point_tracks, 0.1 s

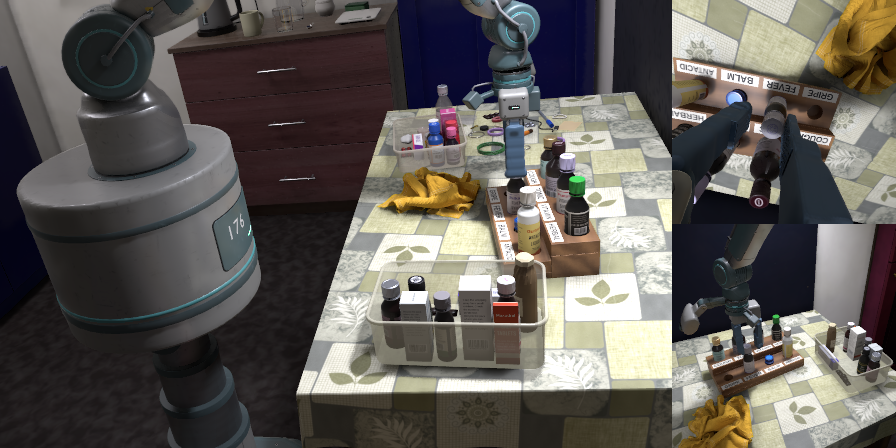R 325 -111 1222, 15 88 45, 18 -47 86, 40. Base. Camera 625, -15 -88 -45
0: (511.6, 97.9, 1.168)
1: (514.4, 168.3, 1.196)
2: (513.0, 155.3, 1.248)
base: (0.000, 0.000, 0.000)

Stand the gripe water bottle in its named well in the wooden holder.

0: (511.5, 90.6, 1.163)
1: (514.3, 161.4, 1.192)
2: (512.9, 148.6, 1.243)
